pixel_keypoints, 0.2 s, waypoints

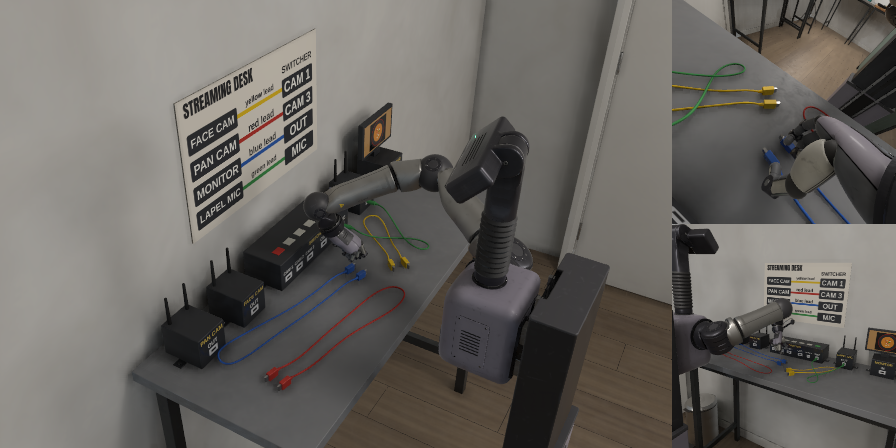R 33 75 1857, -7 48 88, 87 46 -18, 18, tips 14 18 90, 14 61 92, 5 37 62, -8 34 55. Base. Camera 1164, 0 -83 -56

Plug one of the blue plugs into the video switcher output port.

R507525491498549493513564489t500500500i500499500m500499500r500500499 B500500500
